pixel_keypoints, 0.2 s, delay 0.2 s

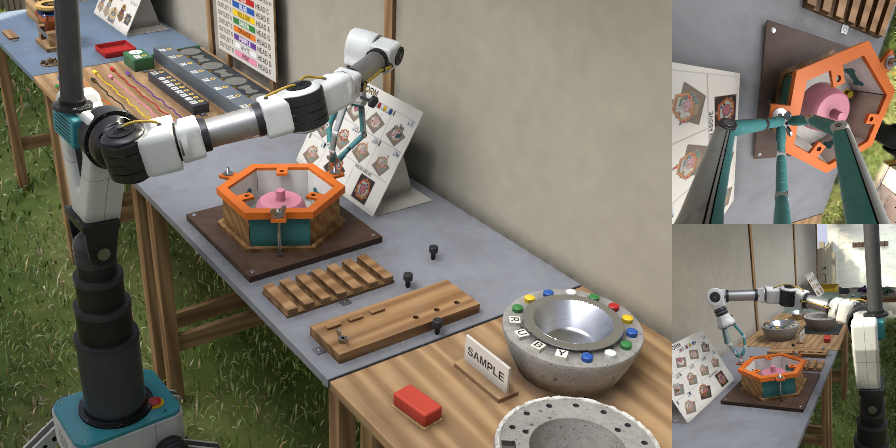R 0 -168 2393, -23 93 27, -95 -16 -26, 6, tips 0 -6 197, 8 9 199, -10 0 198. Base. Camera 1138, -1 -88 -47

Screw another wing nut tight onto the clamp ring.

R516334507503402501497399500t500509497i483486491m519495492 B500500500
